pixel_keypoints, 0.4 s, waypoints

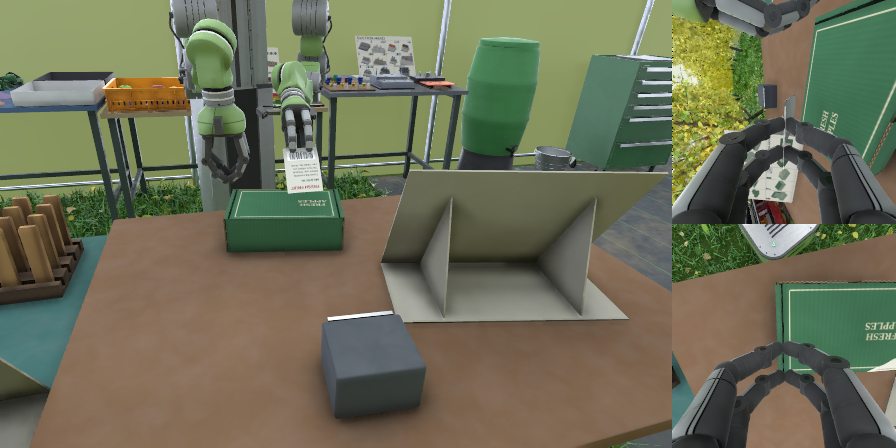R -229 -107 915, 0 86 51, 100 -5 9, 0, tips 18 -7 146, 18 6 146, -18 7 146, -18 -6 146. L -79 -168 961, 16 82 -56, -12 58 81, 0, tips 19 7 145, 18 -5 146, -18 -6 146, -18 6 146. Base. Camera 486, 3 -89 -45

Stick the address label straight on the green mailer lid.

R385341500t500502499i500497499m500497499r500503499 L440346498440405496440395496t500494497i500512494m500512494r500489495 B500500500
